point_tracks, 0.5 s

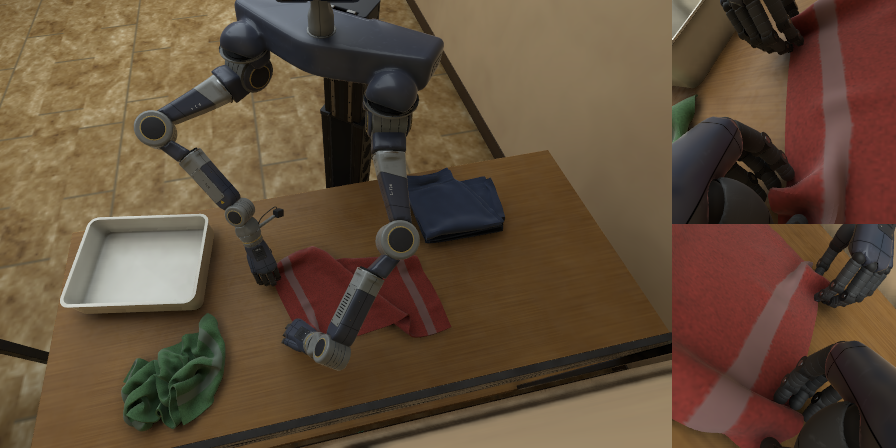R -204 152 1146, 2 51 86, 45 76 -46, 32, tips 16 28 123, 21 73 125, 4 77 125, -12 71 121, -28 73 109. L -90 330 1041, 1 50 87, 80 51 -30, 29, tips 16 -27 123, 21 -72 125, 4 -70 125, -13 -66 122, -28 -68 109. Base. Camera 1079, -1 -50 -86
0: (264.3, 254.2, 1.042)
1: (268.5, 263.8, 1.158)
2: (274.5, 277.1, 1.134)
3: (0.016, 0.028, 0.123)
4: (0.021, 0.073, 0.125)
5: (0.004, 0.077, 0.125)
6: (-0.012, 0.071, 0.121)
7: (-0.028, 0.073, 0.109)
10: (300.4, 325.9, 0.937)
11: (310.9, 341.4, 1.033)
12: (297.8, 331.1, 1.048)
13: (0.016, -0.027, 0.123)
14: (0.021, -0.072, 0.125)
15: (0.004, -0.070, 0.125)
16: (-0.013, -0.066, 0.122)
17: (-0.028, -0.068, 0.109)
base: (0.000, 0.000, 0.000)

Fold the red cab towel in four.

0: (263.9, 253.5, 1.045)
1: (267.7, 262.3, 1.162)
2: (274.2, 276.9, 1.136)
3: (0.015, 0.021, 0.124)
5: (0.004, 0.076, 0.125)
6: (-0.012, 0.070, 0.121)
7: (-0.028, 0.072, 0.110)
10: (302.2, 327.3, 0.938)
11: (313.4, 343.2, 1.033)
12: (299.2, 332.2, 1.050)
13: (0.015, -0.020, 0.125)
14: (0.021, -0.070, 0.125)
